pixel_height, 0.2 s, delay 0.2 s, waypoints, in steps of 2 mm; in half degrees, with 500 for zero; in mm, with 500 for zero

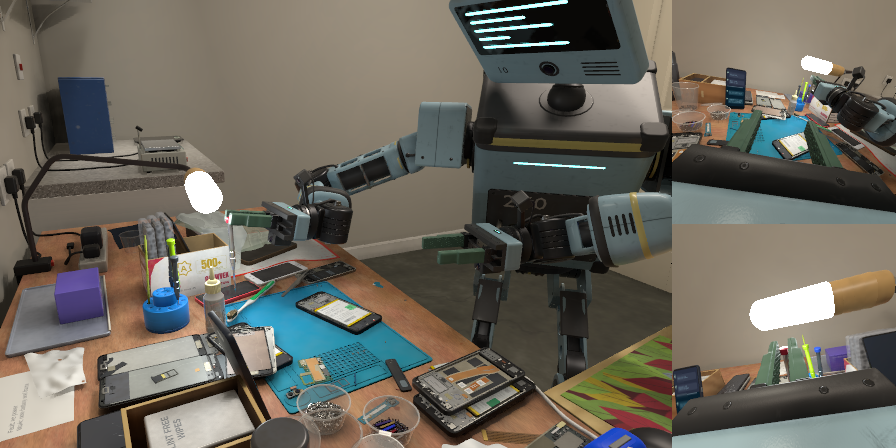R -177 233 780, -83 -21 -52, -53 0 85, 13. L 168 272 727, -98 1 -19, -19 0 98, 60. Camera 1169, 0 30 95, 100 0 0

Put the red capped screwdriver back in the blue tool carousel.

R206222467500500500487 L436249449500501500500
